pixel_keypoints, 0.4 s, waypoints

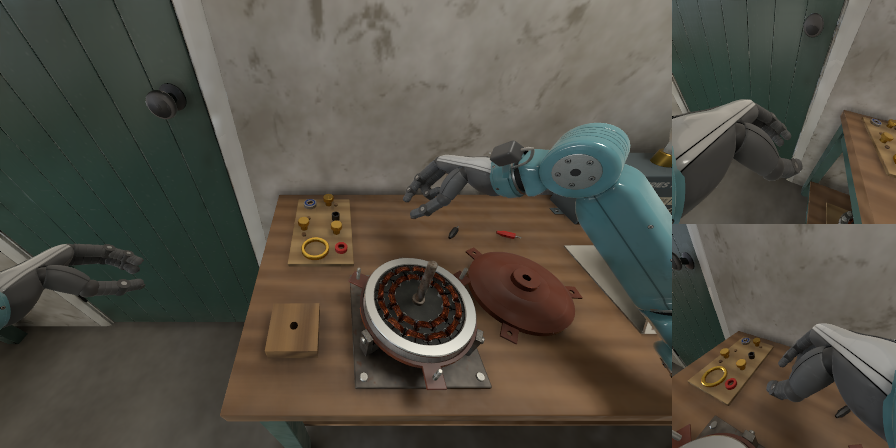R 138 -36 457, -63 59 51, -8 -70 71, 16, tips 15 25 124, 15 68 126, 6 44 74. L -318 77 401, 63 22 75, 57 52 -64, 34, tips 15 -22 124, 21 -71 125, 4 -71 125. Base. Head 0 43. Camera 414, 0 -73 -68

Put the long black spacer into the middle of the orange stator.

R538394778512469746507458726t500501500i500498500m500500501 L177560500298589500296556500t500500500i500500500m500500500 B500500500 E500500
